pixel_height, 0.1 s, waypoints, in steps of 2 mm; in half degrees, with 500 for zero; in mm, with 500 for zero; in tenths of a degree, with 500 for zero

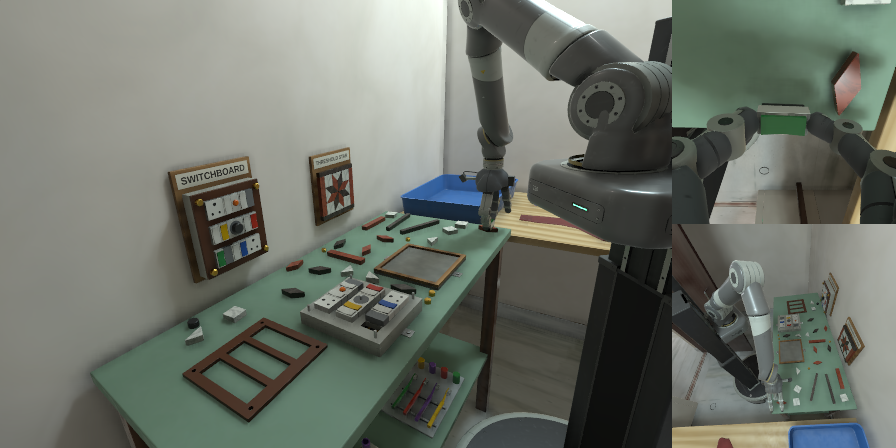R 482 403 1092, 2 100 3, 62 -4 78, 39, tips 0 -33 176, 30 111 168, 0 30 178, -30 111 168. Base. Camera 1291, -2 33 94, 100 8 0

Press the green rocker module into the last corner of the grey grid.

R488208464500501500486t500512497i500492505m500481494r500492505 B500500500
